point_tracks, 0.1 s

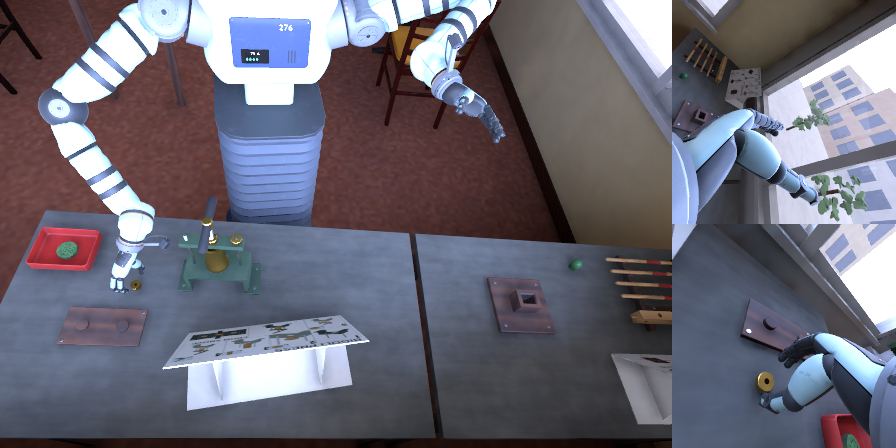R -559 154 1070, -13 54 83, -49 69 -53, 48, tips 13 8 104, 20 69 105, 6 70 105. L 274 -194 743, -9 72 -69, -87 -40 -30, 81, tips 13 10 103, 18 -89 104, 3 -89 105. Base. Camera 1094, 13 -54 -83
0: (117.1, 258.9, 0.970)
1: (141.0, 269.8, 1.088)
2: (122.0, 288.9, 1.052)
3: (0.013, 0.008, 0.104)
4: (0.020, 0.069, 0.105)
5: (0.006, 0.070, 0.105)
10: (469.4, 91.1, 0.826)
11: (458.4, 108.9, 0.728)
12: (498.2, 133.9, 0.758)
13: (0.013, 0.010, 0.103)
14: (0.018, -0.089, 0.104)
15: (0.003, -0.089, 0.105)
base: (0.000, 0.000, 0.000)

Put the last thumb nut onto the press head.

0: (117.4, 260.0, 0.973)
1: (140.6, 271.3, 1.090)
2: (122.8, 289.3, 1.056)
3: (0.013, 0.013, 0.104)
4: (0.020, 0.066, 0.105)
5: (0.005, 0.067, 0.105)
10: (469.4, 91.0, 0.826)
11: (458.4, 108.8, 0.728)
12: (498.2, 133.8, 0.758)
